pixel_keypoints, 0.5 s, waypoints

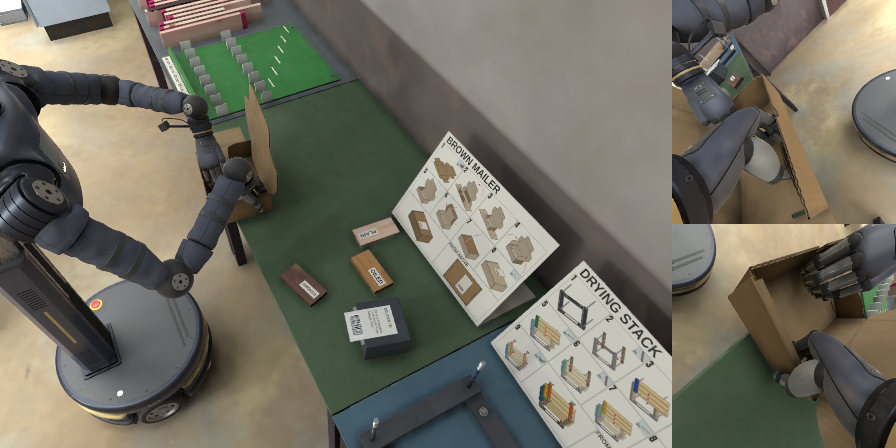R -224 -48 1441, 47 61 64, -50 -41 76, 3, tips 19 39 123, 21 60 123, 4 56 123, -12 55 120, -22 57 108. L -388 -140 1505, 1 62 78, -35 -73 59, 41, tips 15 -16 125, 21 -72 125, 4 -72 125, -12 -73 122, -27 -75 109. Base. Camera 1933, 0 -61 -79

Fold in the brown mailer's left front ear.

R403437507426479508425476504t503538477i499483493m501493497r500499499l494504501 L376358520382399512387413513t501495500i500500500m500500500r500500500l500500500 B500500500
